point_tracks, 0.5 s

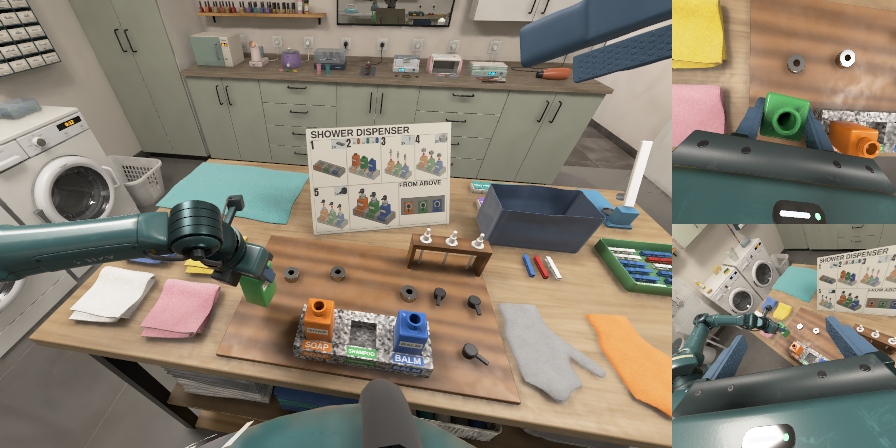R 159 -113 185, -63 -4 78, 76 -23 60, 110. L -158 97 554, 13 43 89, 95 20 -23, 50. Base. Camera 579, 0 -75 -66
0: (1047.3, -106.4, 0.092)
1: (544.1, 36.6, 0.146)
2: (594.0, 64.0, 0.224)
10: (227.1, 251.0, 0.447)
11: (271.4, 276.0, 0.546)
12: (240.3, 267.7, 0.562)
base: (0.000, 0.000, 0.000)

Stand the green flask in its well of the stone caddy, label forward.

0: (1048.2, -106.4, 0.092)
1: (544.5, 36.7, 0.146)
2: (594.2, 64.0, 0.224)
10: (266.8, 216.4, 0.371)
11: (314.2, 268.1, 0.445)
12: (296.2, 246.0, 0.482)
